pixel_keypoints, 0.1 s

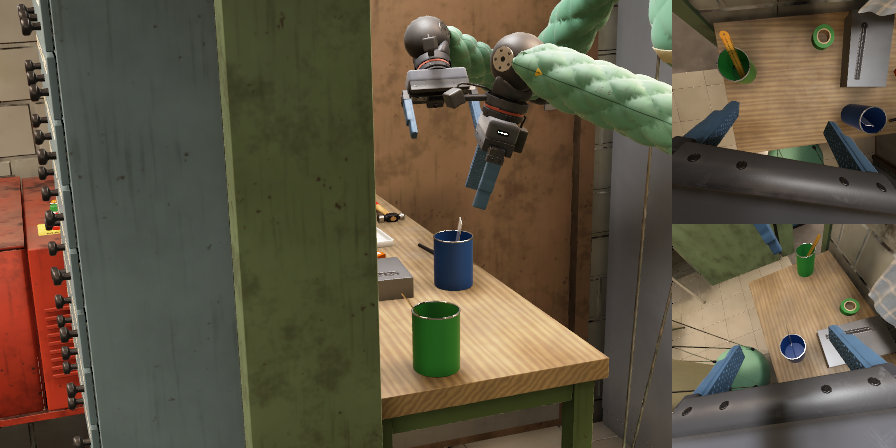R 201 -175 1863, 12 87 -48, -99 8 -12, 110. L 221 -52 1596, -27 92 28, 3 -29 96, 110. Base. Camera 662, -4 -96 -29

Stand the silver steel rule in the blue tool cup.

done
